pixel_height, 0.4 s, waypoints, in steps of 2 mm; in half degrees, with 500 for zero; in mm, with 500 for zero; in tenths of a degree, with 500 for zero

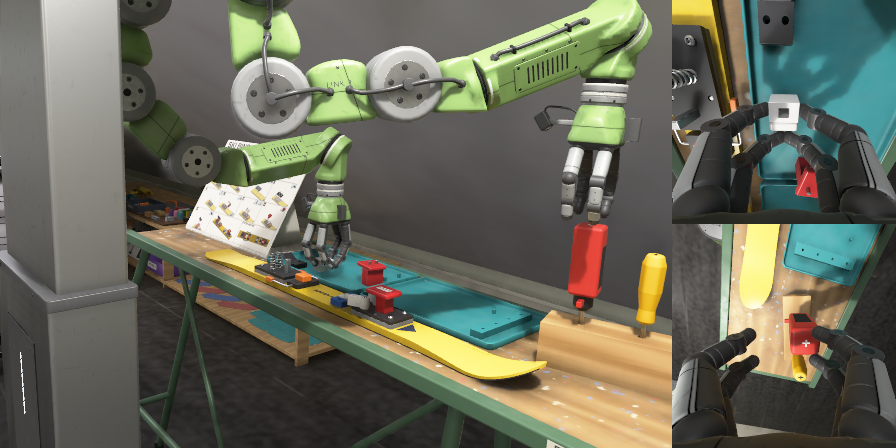R 370 138 843, -2 100 0, 55 1 83, 61, tips 18 -38 146, 18 39 146, -18 39 146, -18 -39 146. L -4 350 1282, 1 100 1, 76 -1 65, 26, tips 18 21 146, 18 -22 146, -18 -4 146, -18 6 146. Base. Camera 1249, 1 20 98, 100 -4 0

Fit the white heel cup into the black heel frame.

R585209555500500500501t500499500i500500500m500500500r500500500 L308244472500500500485t500486495i500520493m500518490r500483490 B500500500
